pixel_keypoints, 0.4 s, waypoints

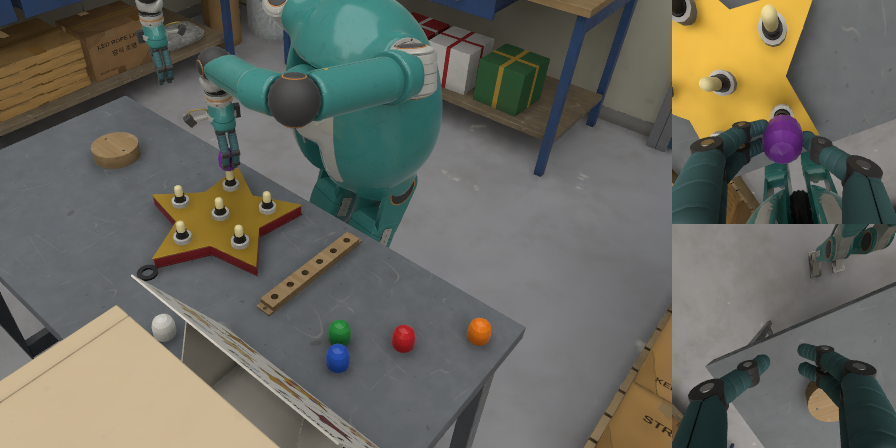R -474 -407 1675, -1 76 65, 47 58 -66, 30, tips 0 -24 145, 12 23 146, -12 23 147. L -255 -157 1435, -1 75 66, -38 -61 70, 33, tips 0 25 145, 12 -24 146, -12 -25 146. Base. Camera 948, 1 -75 -66

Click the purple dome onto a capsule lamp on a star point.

R319214500324270502329283498t500500500i500501500m500500500 L386344509390404504394417512t500471488i500523492m500525491 B500500500
